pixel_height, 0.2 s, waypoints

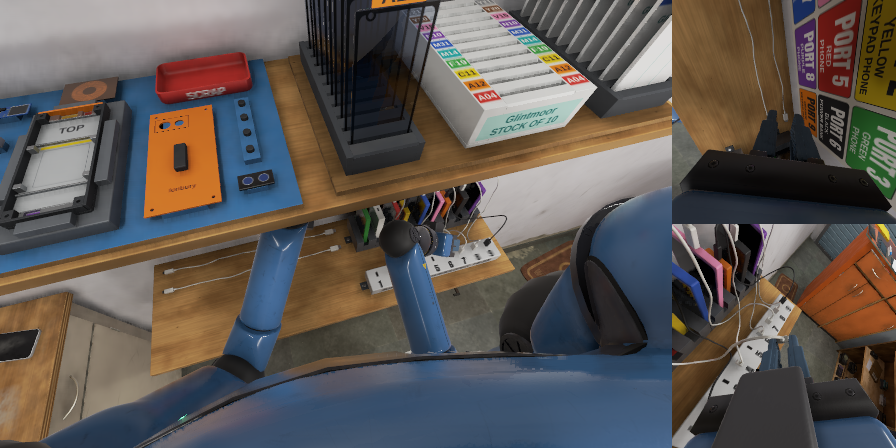R 282 648 334, 72 64 28, 68 -56 -48, 15. L -104 620 367, -11 92 38, 6 -37 93, 22. Base. Camera 839, 0 86 52, 100 0 0

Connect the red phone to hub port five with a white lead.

R447240188517528519485 L268236208497504525500 B500500500
